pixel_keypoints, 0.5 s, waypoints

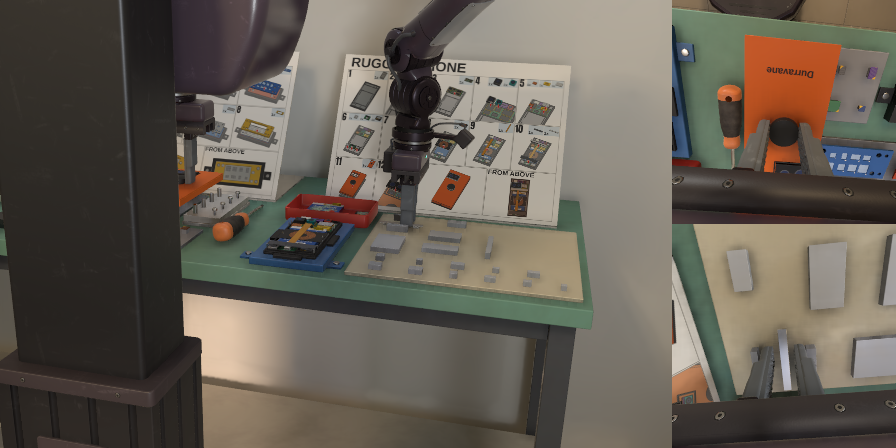R 123 -13 1347, -3 95 31, -25 30 -92, 20. L -253 -79 1270, -2 95 32, -97 -10 22, 28. Base. Camera 1283, 2 -95 -31

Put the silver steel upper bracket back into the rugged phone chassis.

R575390501572486501569496501 L340314500337424497349426502 B500500500
